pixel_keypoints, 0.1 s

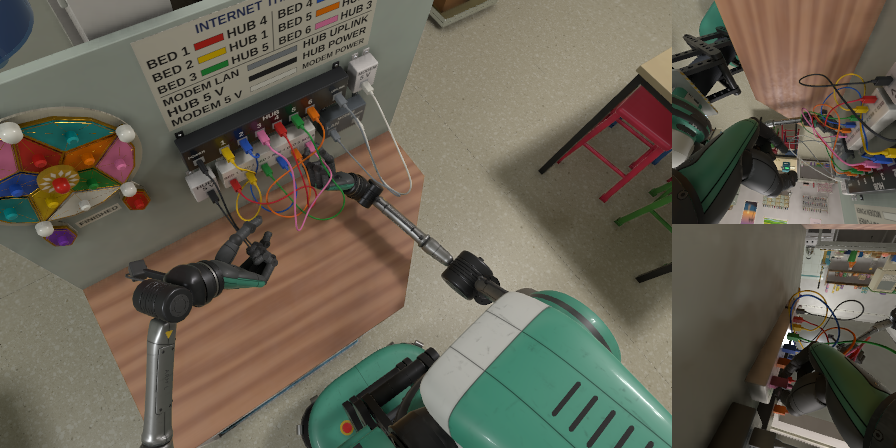R -55 -178 1032, -28 -74 -61, -80 53 -28, 1, tips 14 37 123, 15 61 125, 7 45 63, -10 43 56, -22 41 51. L -132 13 762, 46 -77 44, -26 -59 -76, 17, tips 15 -24 125, 16 -69 126, 6 -43 74, -10 -40 66, -21 -39 60. Base. Camera 1099, 9 -39 -92

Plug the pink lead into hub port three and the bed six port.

R490442504477381504473385506t510539477i510458474m500500500r500500500l501499501 L385592502420497500429518505t500500500i500500500m500500500l500500500 B500500500
